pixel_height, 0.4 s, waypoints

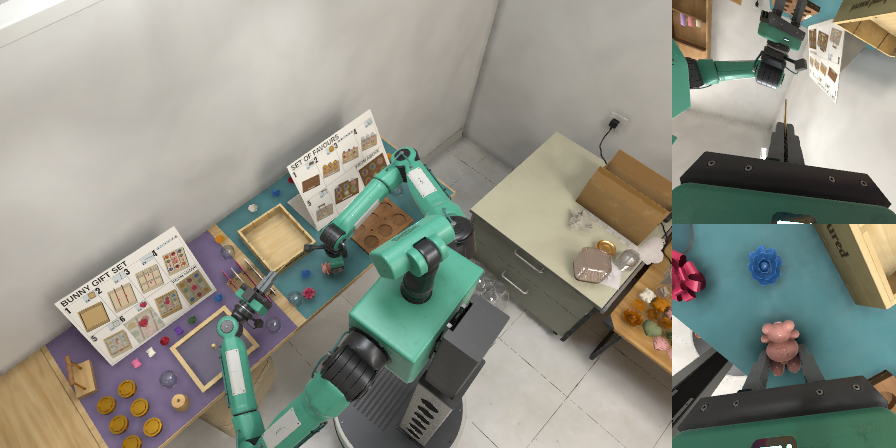R -41 1610 842, 0 100 -1, -21 1 98, 41. L -234 1399 701, 61 -18 77, -75 19 63, 2. Base. Camera 1630, -2 84 54, 100 2 0

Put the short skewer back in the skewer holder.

R333261056495498506491 L272275231500500500498 B500500500
